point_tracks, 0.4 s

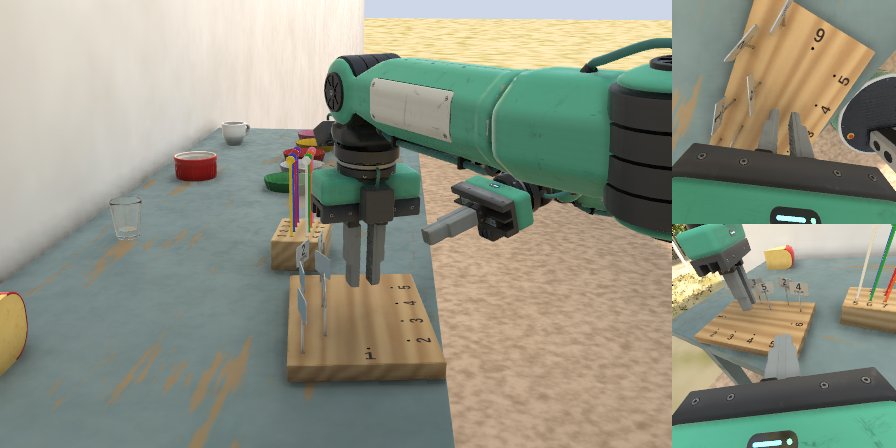R 126 13 919, -86 40 -32, -45 -28 85, 0. L 30 56 803, -2 93 36, 95 -10 30, 13. Camera 366, 0 -95 -30
0: (504.3, 196.9, 0.958)
1: (436.6, 235.0, 0.911)
2: (427.9, 230.6, 0.928)
10: (365.1, 170.8, 0.760)
11: (375.5, 270.6, 0.808)
12: (348.0, 274.0, 0.798)

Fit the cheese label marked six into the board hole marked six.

0: (504.2, 197.1, 0.958)
1: (436.5, 235.3, 0.910)
2: (427.7, 230.8, 0.928)
10: (366.1, 161.9, 0.755)
11: (376.2, 262.0, 0.804)
12: (348.4, 265.3, 0.795)
